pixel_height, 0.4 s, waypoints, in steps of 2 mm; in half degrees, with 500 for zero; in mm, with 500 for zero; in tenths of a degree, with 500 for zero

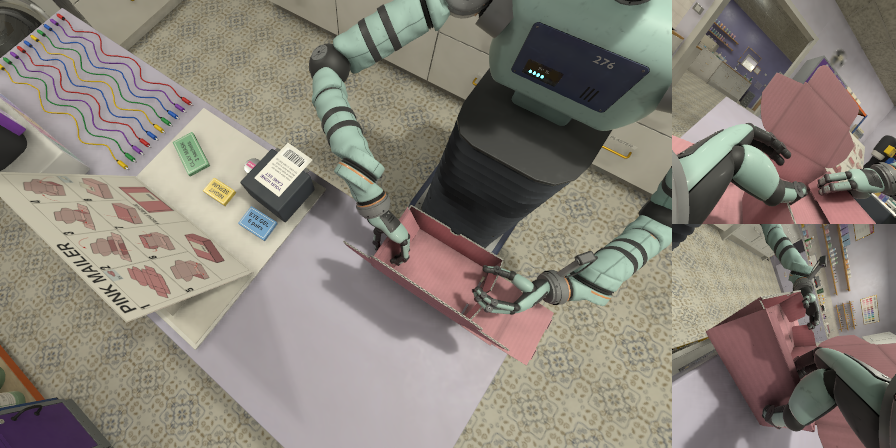R 48 703 177, -18 91 -38, 81 -8 -58, 30, tips 13 18 104, 17 62 105, 4 60 104. L 228 666 107, -87 3 49, 49 7 87, 34, tips 13 -16 105, 17 -63 105, 3 -63 105. Base. Camera 1591, -8 94 33, 100 9 0

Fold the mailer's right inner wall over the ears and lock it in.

R384252440510500511480t500507499i500493499m500495499 L482280460500500501505t487504498i500500500m498498500 B500500500
